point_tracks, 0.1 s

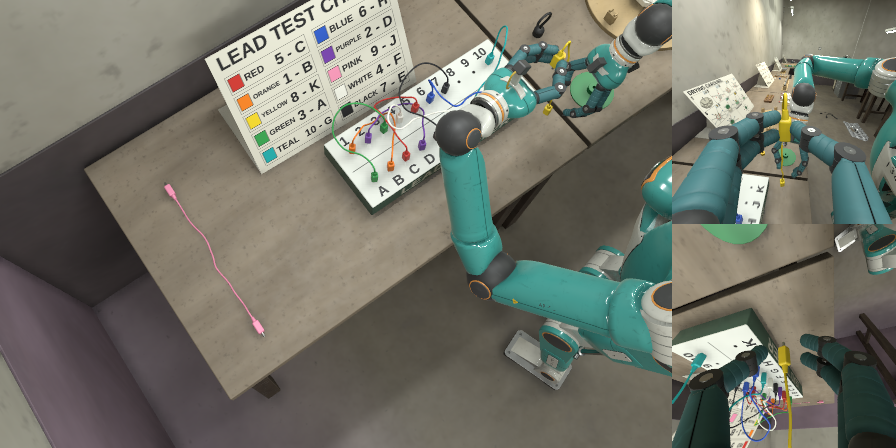R 485 -261 1385, -41 43 81, 33 89 -30, 35, tips 0 -27 145, 12 26 147, -12 26 147. L 369 -277 1123, 75 -57 33, 65 72 -24, 9, tips 0 15 145, 12 -11 147, -12 -11 147. Base. Camera 1351, 0 -32 -95
0: (609.1, 62.9, 1.288)
1: (560.8, 87.6, 1.394)
2: (572.4, 109.7, 1.377)
3: (0.000, -0.027, 0.145)
4: (0.012, 0.026, 0.147)
5: (-0.012, 0.026, 0.147)
10: (505.3, 95.6, 1.083)
11: (558.6, 65.7, 1.120)
12: (546.2, 54.5, 1.127)
13: (0.000, 0.015, 0.145)
14: (0.012, -0.011, 0.147)
15: (-0.012, -0.011, 0.147)
base: (0.000, 0.000, 0.000)

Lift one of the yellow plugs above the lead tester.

0: (609.0, 63.0, 1.288)
1: (560.7, 87.8, 1.393)
2: (572.2, 109.7, 1.377)
4: (0.012, 0.025, 0.147)
10: (505.4, 95.7, 1.083)
11: (556.8, 64.0, 1.121)
12: (548.2, 56.3, 1.126)
13: (0.000, 0.005, 0.141)
14: (0.012, -0.002, 0.143)
15: (-0.012, -0.004, 0.144)
